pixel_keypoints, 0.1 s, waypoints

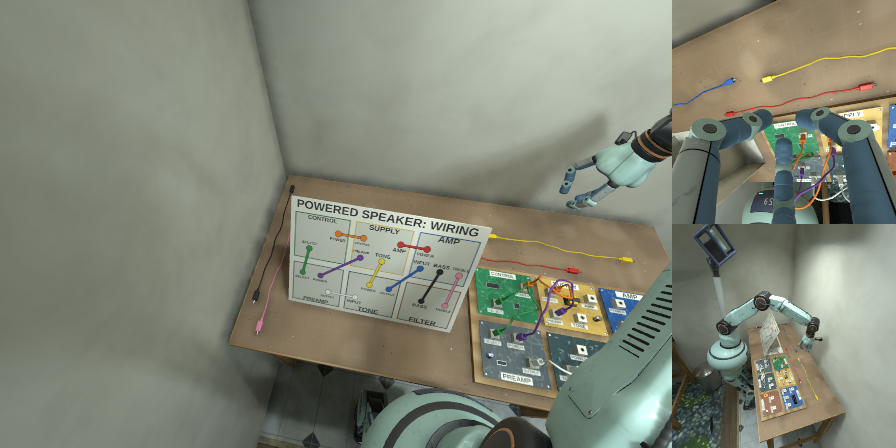R 556 -64 666, -19 49 85, 51 79 -34, 26, tips 0 -21 147, 18 11 147, -18 10 147. Base. Camera 754, 0 -54 -84

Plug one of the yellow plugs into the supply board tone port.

R765440596703468561714484588t500501500i500500500m500500500 B500500500
